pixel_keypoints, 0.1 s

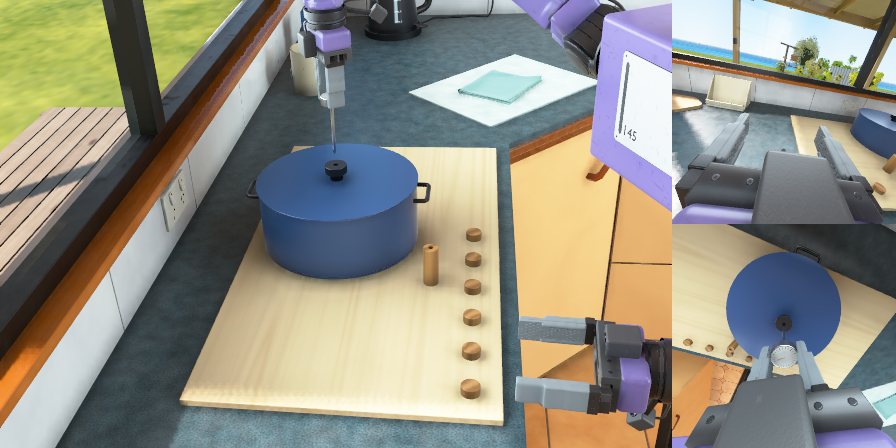R -8 -217 1377, 6 86 51, -36 -46 81, 35. L 214 149 904, -97 -6 22, 22 -52 83, 94. Base. Camera 817, -6 -86 -51

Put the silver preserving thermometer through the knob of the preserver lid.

R489210503498320506489307500 L803713500 B500500500
